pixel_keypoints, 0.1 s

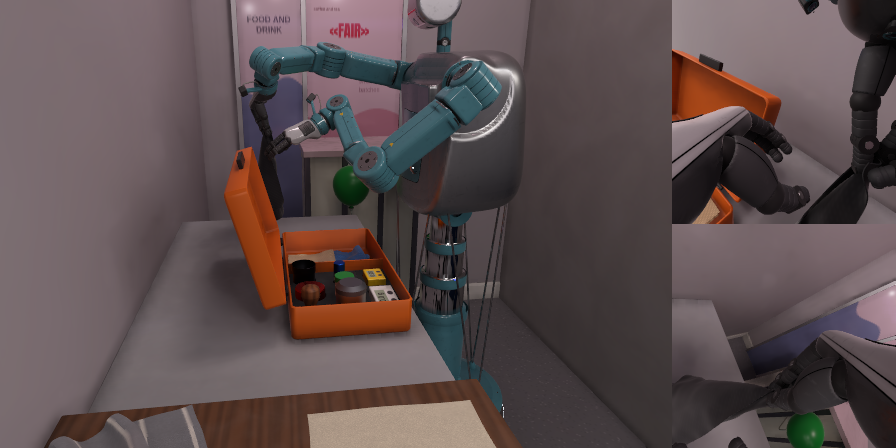R -207 -276 1477, 22 88 42, -50 -27 82, 0, tips 16 39 126, 21 51 126, 4 48 126. L -176 -207 1433, -70 51 50, 41 -29 87, 44, tips 15 -17 124, 21 -76 126, 4 -76 125. Base. Camera 1340, 0 -95 -31

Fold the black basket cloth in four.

R418300500t501515495i499491497m500495497 L466353500445389503432395497t500500500i500500500m500500500
